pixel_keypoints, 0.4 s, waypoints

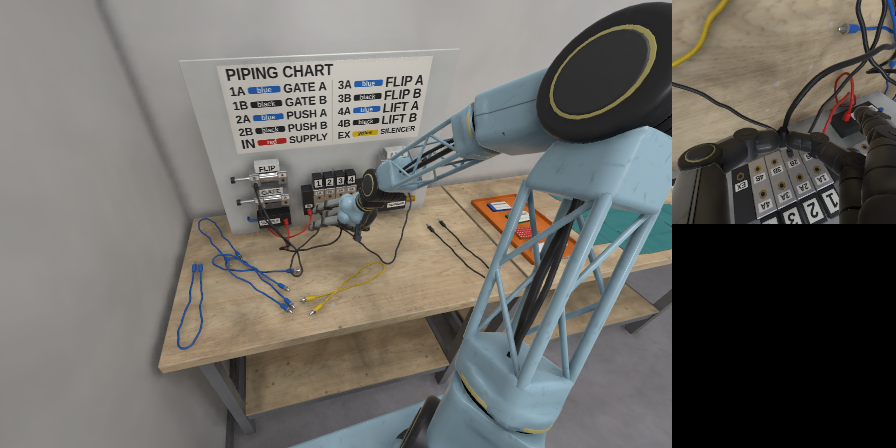R 19 7 944, -35 37 86, -93 -26 -26, 6, tips 0 -17 158, 30 94 176, 0 12 161, -30 94 176. Base. Head -16 40. Camera 750, 0 -77 -64

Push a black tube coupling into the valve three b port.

R528467579512492560508491560t500516490i500500500m500474482r500499500 B500500500
